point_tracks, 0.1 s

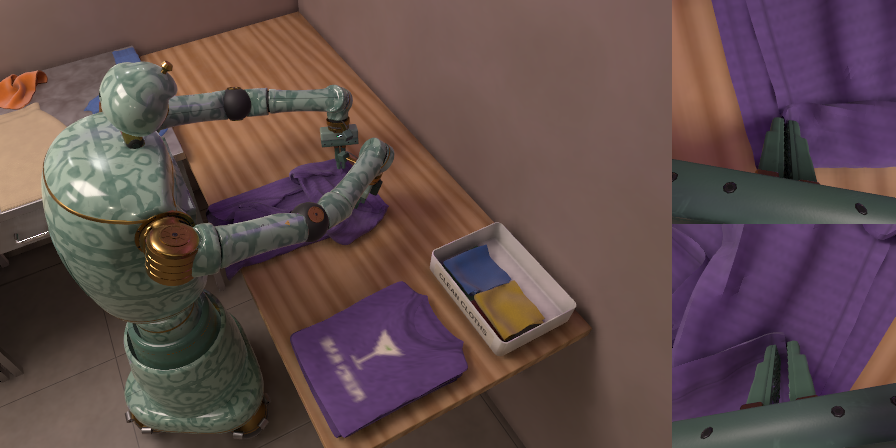R 59 -64 1565, -22 54 81, 36 -72 59, 10. L 15 -185 1671, 6 83 56, -99 10 -4, 3. Base. Camera 1984, -3 -64 -77
0: (366.4, 175.4, 1.467)
1: (353.6, 204.5, 1.556)
2: (357.0, 197.3, 1.573)
10: (337.6, 127.3, 1.604)
11: (336.2, 163.6, 1.670)
12: (343.7, 162.9, 1.671)
base: (0.000, 0.000, 0.000)

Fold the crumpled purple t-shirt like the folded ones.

0: (366.4, 175.3, 1.467)
1: (353.7, 204.4, 1.556)
2: (357.2, 197.1, 1.573)
10: (337.8, 127.3, 1.604)
11: (336.6, 163.5, 1.670)
12: (344.1, 162.8, 1.671)
